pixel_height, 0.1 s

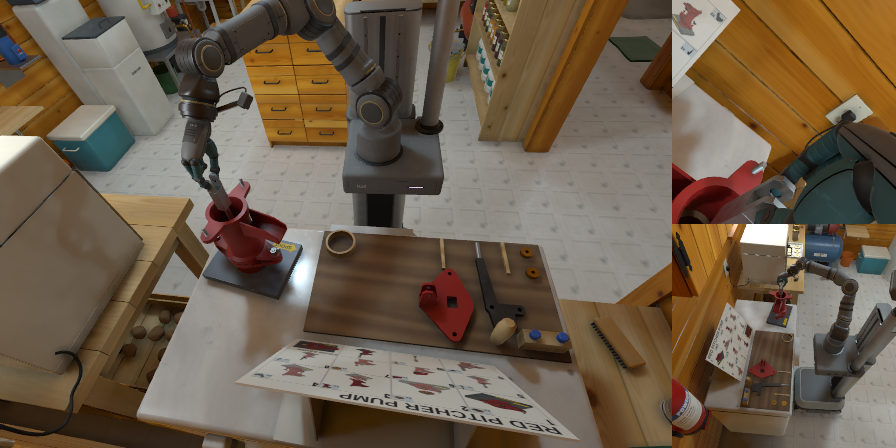R -284 414 463, -1 100 -5, -33 -5 -94, 5, tips 13 28 104, 13 53 105, 5 38 52. Base. Camera 722, -7 78 63, 100 9 0

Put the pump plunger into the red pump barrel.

R214186291501500500495t505537478i508462475m500500500 B500500500
